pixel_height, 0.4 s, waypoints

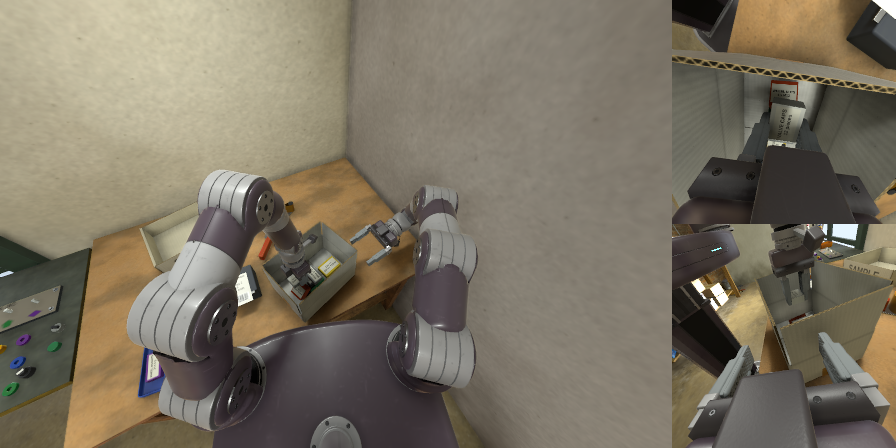R 90 701 407, -82 28 -50, -51 4 86, 94. L -126 740 327, 0 100 -2, -68 1 73, 38. Base. Camera 868, 0 80 60, 100 0 0

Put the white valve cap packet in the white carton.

R361250167 L301284056501500500499 B500500500
